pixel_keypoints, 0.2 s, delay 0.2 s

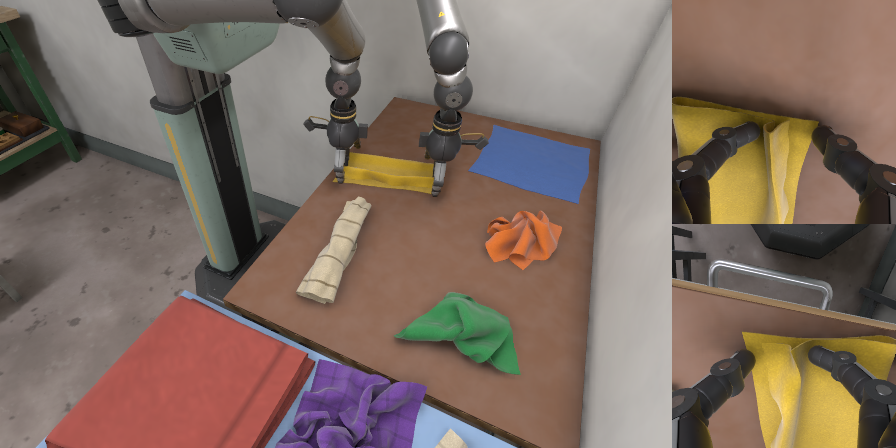R 18 -140 1015, 1 72 70, 19 -69 70, 42, tips 0 -32 145, 23 102 129, 0 27 146, -23 101 131. L 244 -103 972, 3 71 70, -18 69 -70, 41, tips 0 32 145, 23 -103 129, 0 -27 147, -23 -97 134. Base. Camera 1429, -2 -71 -70

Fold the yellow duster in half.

R507353498505424503508408493t500508500i500501500m500493500r500502498 L606371499598444504598426493t500492500i500500500m500509500r500496496 B500500500
